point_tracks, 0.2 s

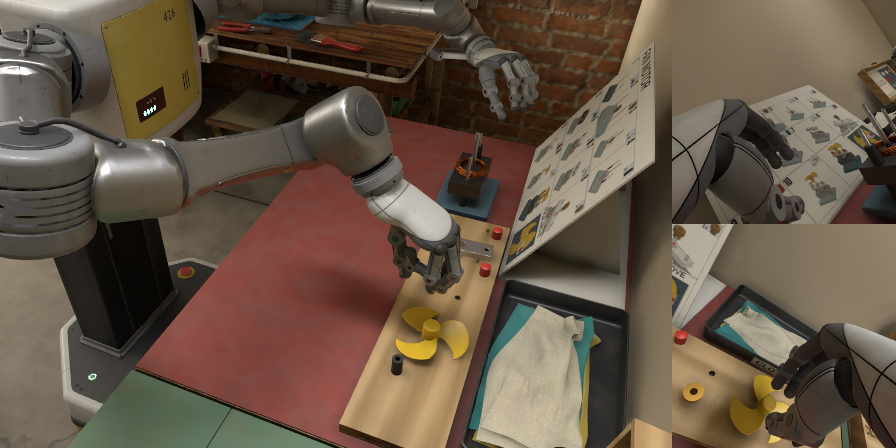R 114 67 804, 0 77 63, 87 32 -39, 24, tips 15 30 134, 26 70 136, 7 71 136, -11 44 71. L 338 -227 1171, 18 98 -12, -34 17 93, 39, tips 14 -23 134, 25 -79 136, 7 -79 135, -11 -80 132. Base. Camera 677, 1 -78 -63
0: (428.8, 202.1, 0.728)
1: (404.6, 267.4, 0.813)
2: (434.9, 278.9, 0.796)
3: (0.015, 0.030, 0.134)
4: (0.026, 0.070, 0.136)
5: (0.007, 0.071, 0.136)
6: (-0.011, 0.044, 0.071)
10: (494.7, 49.5, 1.185)
11: (498.7, 112.5, 1.199)
12: (517.0, 101.8, 1.144)
13: (0.014, -0.023, 0.134)
14: (0.025, -0.079, 0.136)
15: (0.007, -0.079, 0.135)
16: (-0.011, -0.080, 0.132)
base: (0.000, 0.000, 0.000)

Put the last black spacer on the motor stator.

0: (418.5, 229.6, 0.704)
1: (394.9, 293.5, 0.789)
2: (425.3, 307.0, 0.771)
3: (0.015, 0.031, 0.134)
4: (0.026, 0.071, 0.136)
5: (0.007, 0.070, 0.136)
10: (494.8, 49.4, 1.185)
11: (498.8, 112.4, 1.199)
12: (517.1, 101.7, 1.144)
